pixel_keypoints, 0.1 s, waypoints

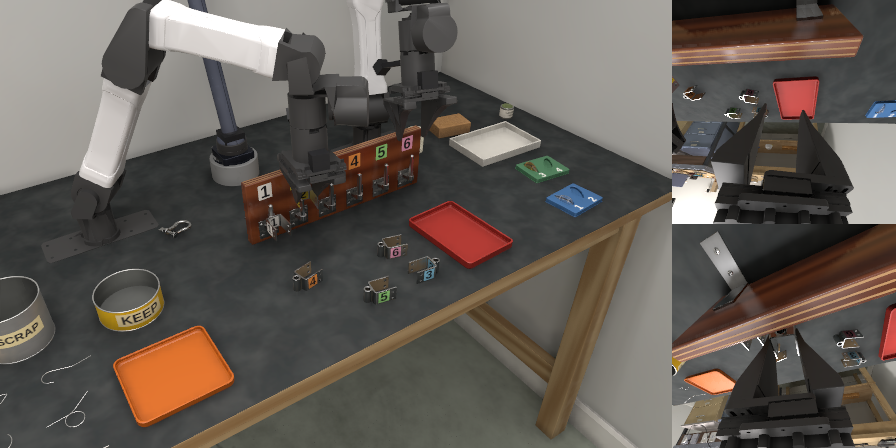R -54 -51 1009, 4 86 51, 92 -23 31, 29. L 136 -165 1056, 9 94 32, 96 -17 23, 44. Camera 645, -1 -81 -59

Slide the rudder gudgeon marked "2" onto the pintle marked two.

R464379518459477517479470514 L570261500590359500557366500
